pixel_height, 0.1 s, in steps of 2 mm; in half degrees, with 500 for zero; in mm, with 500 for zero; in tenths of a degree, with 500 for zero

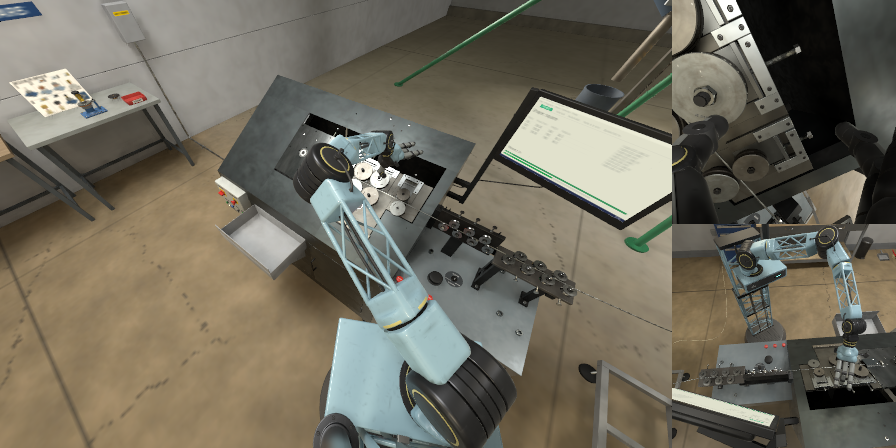R 304 724 924, 45 78 44, 76 -60 27, 122, tips 0 -75 176, 30 123 158, 0 70 178, -30 125 157. Base. Camera 1939, 0 80 61, 100 0 0

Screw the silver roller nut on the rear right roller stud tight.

R391167602490479492484t500507500i500502499m500489500 B500500500
